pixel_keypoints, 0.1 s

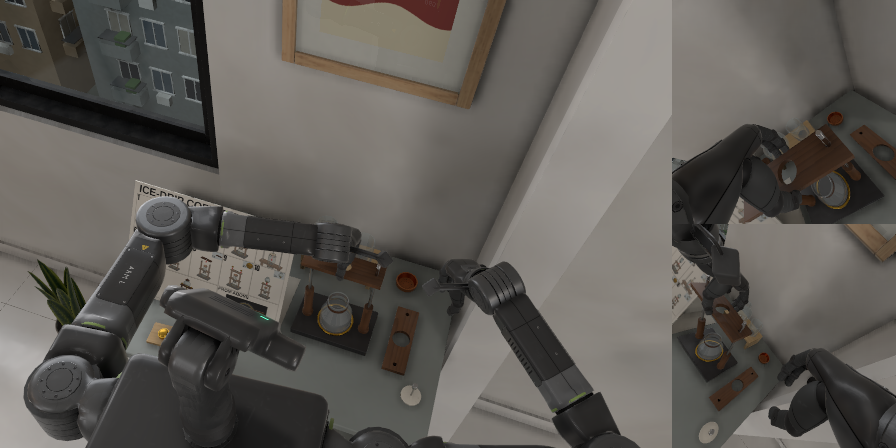R 228 150 1151, -8 64 76, -5 -77 64, 38, tips 15 21 124, 23 73 125, 6 73 125, -10 40 66, -21 39 60. L 21 88 1276, -9 64 77, -30 72 -63, 52, tips 15 -12 124, 24 -79 125, 6 -79 125, -10 -42 56, -22 -42 51. Base. Camera 2037, 9 -64 -76

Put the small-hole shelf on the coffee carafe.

R626557500614630498609590501t500499500i500500500m500500499r500500499l500500500 L512526526502588528510559520t501477496i499513498m500512497r500500500l501500500 B500500500
